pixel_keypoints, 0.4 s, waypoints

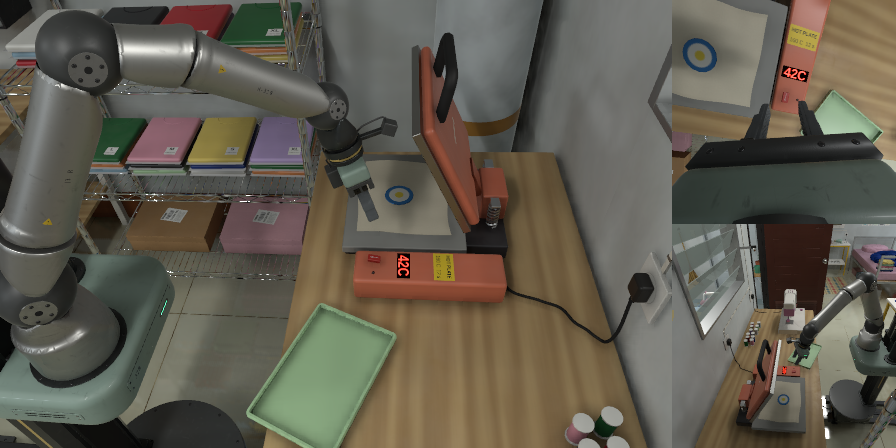R 62 -32 971, 35 72 60, 19 57 -80, 40. Camera 1644, -7 -70 -71

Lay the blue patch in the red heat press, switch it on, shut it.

R496306459520381461542390442
